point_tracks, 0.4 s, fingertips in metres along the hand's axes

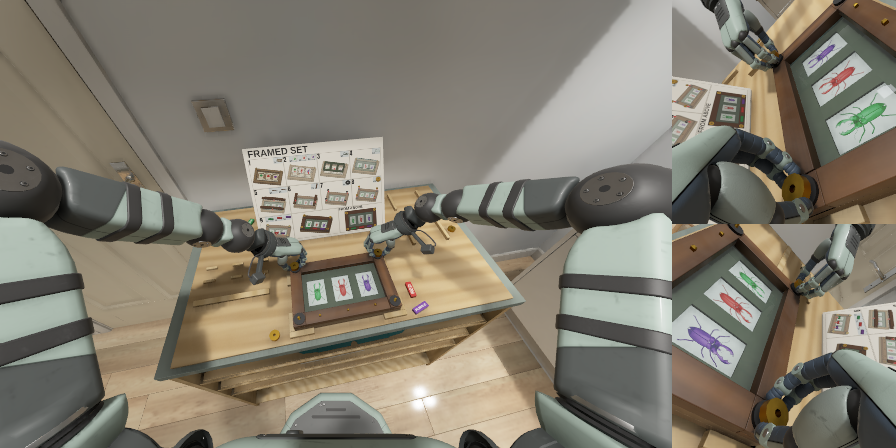R 123 83 653, 0 69 73, -99 -9 8, 16, tips 12 25 104, 20 53 105, 5 55 105, -8 34 53. L -116 115 620, 0 68 73, -85 38 -36, 17, tips 12 -26 104, 20 -56 105, 5 -55 105, -9 -34 53. Base. Head 0 47. Camera 1450, 0 -68 -74
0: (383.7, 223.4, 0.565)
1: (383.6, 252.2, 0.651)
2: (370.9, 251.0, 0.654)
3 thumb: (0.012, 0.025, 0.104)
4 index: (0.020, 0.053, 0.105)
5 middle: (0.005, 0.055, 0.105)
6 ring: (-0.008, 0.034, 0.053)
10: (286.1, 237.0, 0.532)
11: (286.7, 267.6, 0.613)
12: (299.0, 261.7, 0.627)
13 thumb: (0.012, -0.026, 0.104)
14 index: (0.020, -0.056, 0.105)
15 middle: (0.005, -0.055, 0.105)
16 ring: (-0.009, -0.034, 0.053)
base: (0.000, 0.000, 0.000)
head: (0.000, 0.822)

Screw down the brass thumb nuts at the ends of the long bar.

0: (383.4, 223.4, 0.565)
1: (379.6, 254.1, 0.646)
2: (374.7, 249.1, 0.658)
3 thumb: (0.015, 0.043, 0.098)
4 index: (0.019, 0.044, 0.102)
5 middle: (0.004, 0.046, 0.102)
6 ring: (-0.008, 0.034, 0.050)
10: (286.2, 237.3, 0.531)
11: (289.4, 264.0, 0.621)
12: (296.5, 265.8, 0.617)
13 thumb: (0.014, -0.040, 0.099)
14 index: (0.019, -0.047, 0.102)
15 middle: (0.005, -0.046, 0.102)
16 ring: (-0.009, -0.034, 0.050)
